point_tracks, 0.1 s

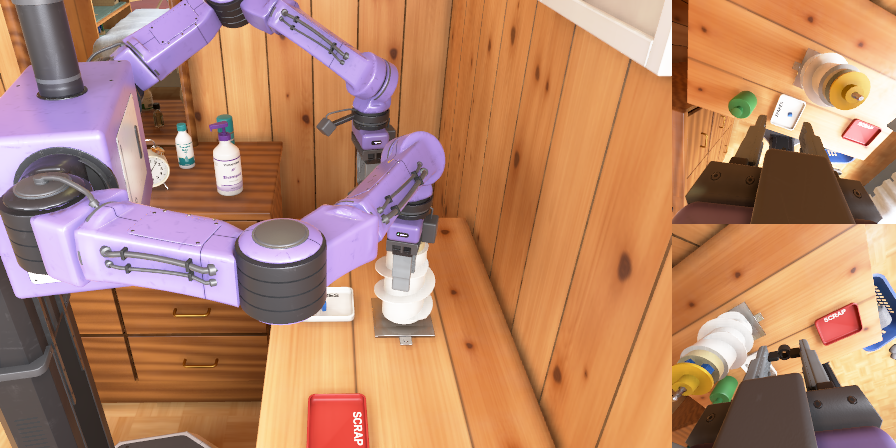R 113 84 962, 0 85 52, -28 50 -82, 43. L 63 -79 1126, 0 85 53, 20 52 -83, 49. Camera 795, 0 -85 -52
0: (407.8, 211.1, 0.900)
1: (406.4, 262.7, 0.988)
2: (399.4, 284.3, 0.937)
10: (369.1, 124.9, 1.063)
11: (371.4, 190.9, 1.098)
12: (362.9, 174.7, 1.155)

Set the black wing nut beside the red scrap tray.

0: (402.7, 265.8, 0.910)
1: (405.1, 314.8, 0.992)
2: (391.3, 332.8, 0.954)
10: (400.3, 130.9, 1.010)
11: (401.6, 199.9, 1.045)
12: (391.5, 183.5, 1.100)
